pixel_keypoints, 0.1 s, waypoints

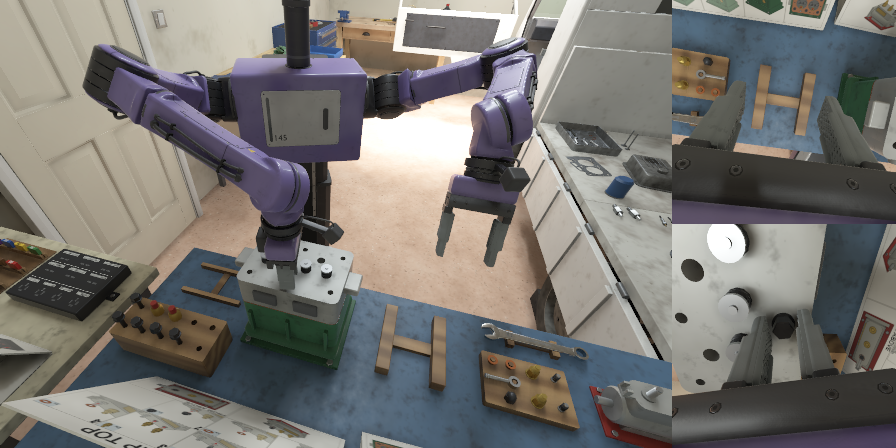R -92 102 601, -3 76 65, -3 65 -76, 26. L 214 48 513, -15 96 24, -96 -20 19, 68. Base. Camera 701, 3 -76 -65

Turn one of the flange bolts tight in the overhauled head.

R447508499445566492458586507 L646433500600532499655549499 B500500500
